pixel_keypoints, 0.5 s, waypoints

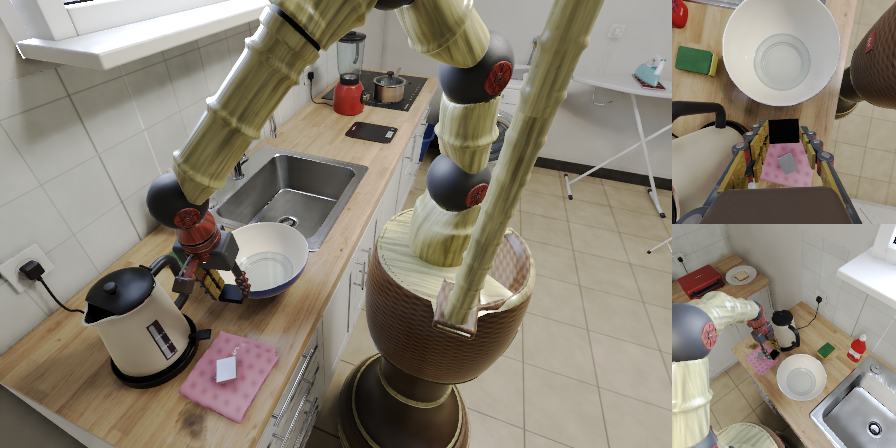R -220 134 714, 2 60 80, 99 10 -10, 49. Camera 1645, 0 -76 -65

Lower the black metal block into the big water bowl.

R409500691411541666429544670
